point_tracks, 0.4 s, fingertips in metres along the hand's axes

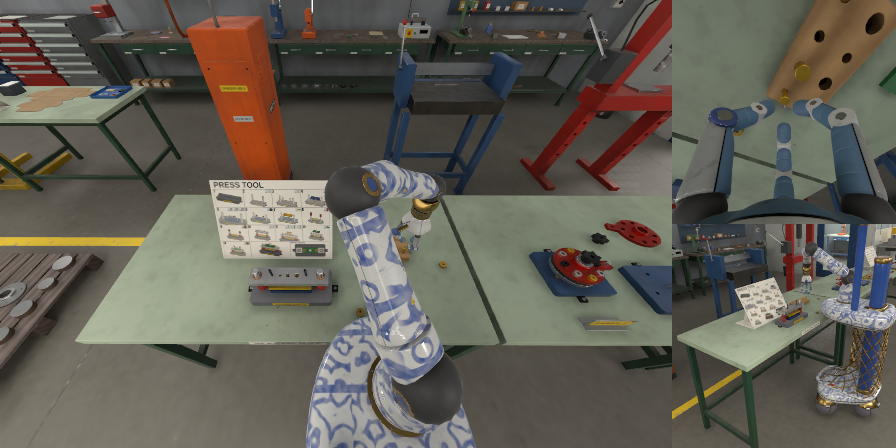R 259 64 803, 0 64 76, -1 -76 64, 25, tips 0 -20 147, 18 10 146, -18 10 146. Base. Head 0 50. Camera 1603, 0 -65 -76
0: (416.7, 218.7, 0.711)
1: (408.8, 245.9, 0.789)
2: (406.1, 235.7, 0.817)
3 thumb: (0.000, -0.020, 0.147)
4 index: (0.018, 0.010, 0.146)
5 middle: (-0.018, 0.010, 0.146)
base: (0.000, 0.000, 0.000)
head: (0.001, 0.869)

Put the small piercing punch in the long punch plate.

0: (414.7, 222.0, 0.723)
1: (407.1, 248.5, 0.801)
2: (404.5, 238.3, 0.830)
head: (-0.001, 0.869)
